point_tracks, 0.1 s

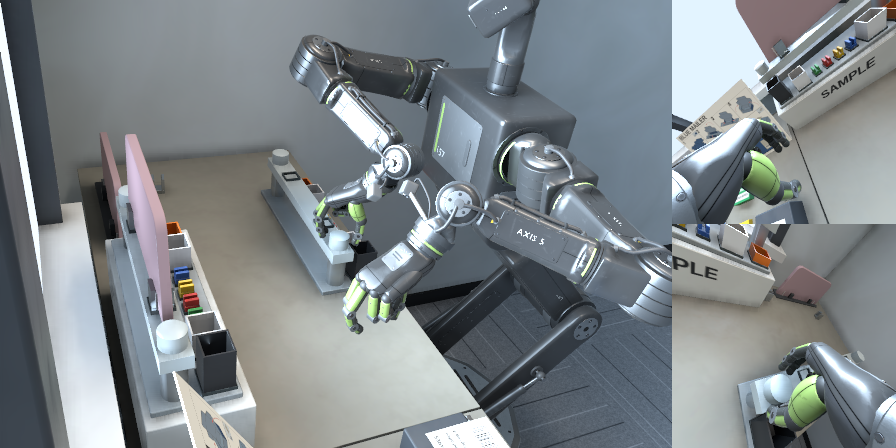R 7 23 1366, -10 84 53, -92 -28 27, 55, tips 15 11 124, 24 81 125, 6 82 125, -10 41 60, -22 40 55. L 60 145 1015, -10 85 52, 89 -17 43, 51, tips 15 -14 124, 24 -80 125, 6 -80 125, -10 -41 66, -21 -39 60. Base. Camera 879, 10 -84 -53
0: (344.4, 183.4, 1.302)
1: (355.2, 238.9, 1.355)
2: (321.9, 228.8, 1.376)
3: (0.015, 0.011, 0.124)
4: (0.024, 0.081, 0.125)
5: (0.006, 0.082, 0.125)
6: (-0.010, 0.041, 0.060)
7: (-0.022, 0.040, 0.055)
10: (384.4, 252.8, 0.952)
11: (393.3, 311.3, 1.031)
12: (353.9, 321.6, 1.000)
13: (0.015, -0.014, 0.124)
14: (0.024, -0.080, 0.125)
15: (0.006, -0.080, 0.125)
16: (-0.010, -0.041, 0.066)
17: (-0.021, -0.039, 0.060)
base: (0.000, 0.000, 0.000)

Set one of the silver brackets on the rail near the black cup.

0: (345.5, 175.4, 1.293)
1: (355.5, 231.3, 1.347)
2: (323.7, 221.7, 1.366)
3: (0.015, 0.013, 0.124)
4: (0.024, 0.079, 0.125)
5: (0.006, 0.080, 0.125)
6: (-0.010, 0.041, 0.063)
7: (-0.021, 0.039, 0.059)
10: (384.4, 252.8, 0.952)
11: (393.4, 311.3, 1.031)
12: (353.7, 321.7, 1.000)
13: (0.015, -0.013, 0.124)
16: (-0.010, -0.041, 0.065)
17: (-0.021, -0.039, 0.059)
